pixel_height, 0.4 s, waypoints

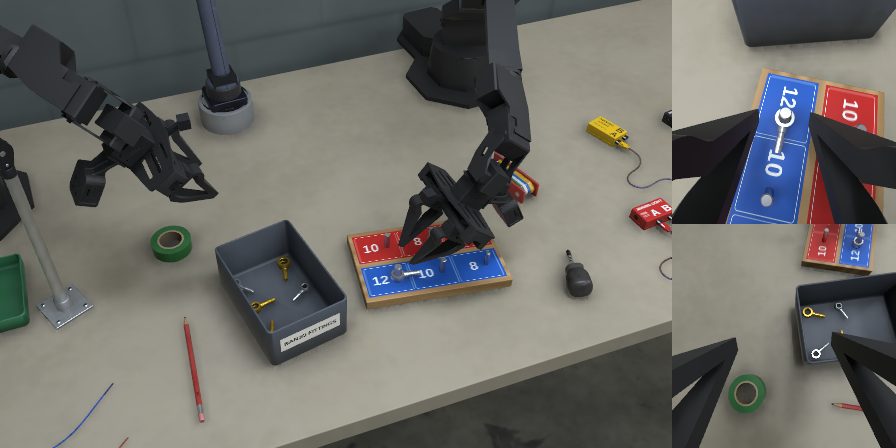R -192 661 766, 51 82 27, 44 2 -90, 66. L 99 774 737, -60 77 -22, -35 0 94, 35. Camera 846, -1 70 71, 100 1 0

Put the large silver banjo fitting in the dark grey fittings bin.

R199177185500500500500 L400271029500506500499
